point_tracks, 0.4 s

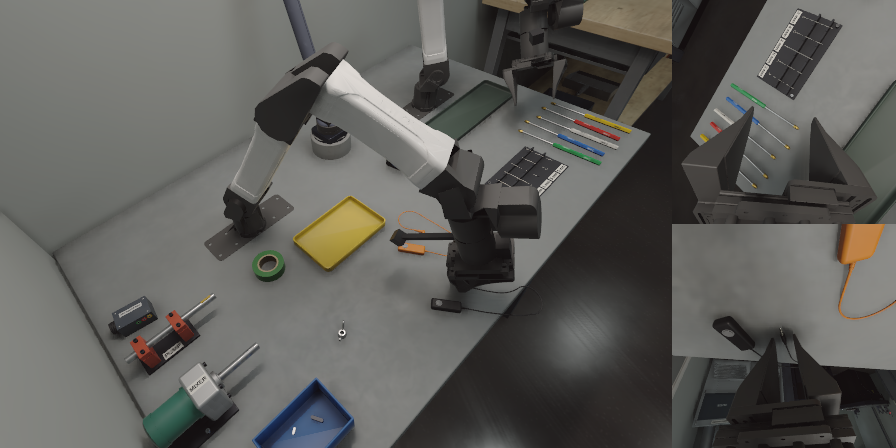R 227 105 690, 42 65 64, 27 -76 59, 24. L 453 -290 874, 15 97 20, -83 1 56, 75. Camera 626, -7 -64 -77
0: (445.1, 239.9, 0.613)
1: (459.7, 291.6, 0.677)
2: (461.5, 271.0, 0.703)
10: (530.8, 40.4, 0.849)
11: (510.4, 100.1, 0.900)
12: (556.9, 92.1, 0.847)

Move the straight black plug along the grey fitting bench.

0: (448.0, 241.1, 0.613)
1: (462.5, 292.8, 0.676)
2: (464.3, 272.1, 0.702)
